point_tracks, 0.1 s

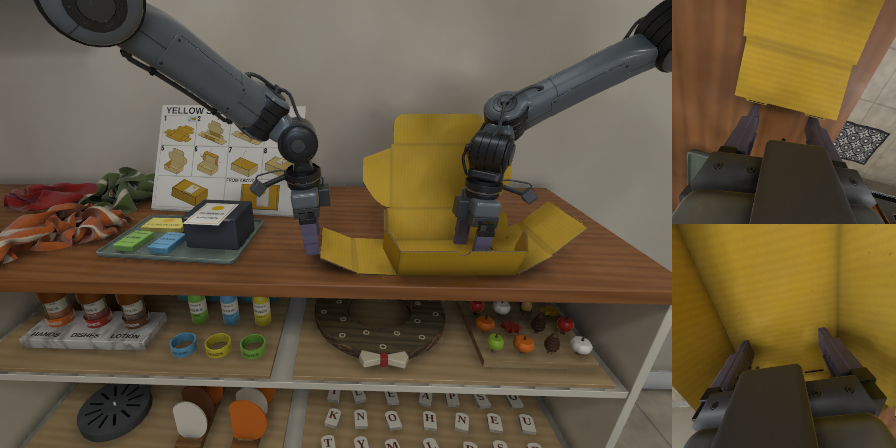R 278 55 765, -5 91 41, 0 -41 91, 94. L -49 30 753, 9 87 49, 4 49 -87, 66. Base. Camera 383, -1 -91 -41
0: (479.8, 195.3, 0.715)
1: (476.9, 262.8, 0.713)
2: (459.2, 236.9, 0.816)
10: (303.5, 184.4, 0.695)
11: (311.1, 249.1, 0.716)
12: (311.7, 227.3, 0.791)
base: (0.000, 0.000, 0.000)

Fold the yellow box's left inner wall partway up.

0: (479.9, 200.1, 0.720)
1: (476.3, 267.3, 0.717)
2: (458.7, 241.0, 0.821)
10: (303.1, 175.2, 0.694)
11: (318.8, 239.4, 0.709)
12: (319.7, 219.8, 0.786)
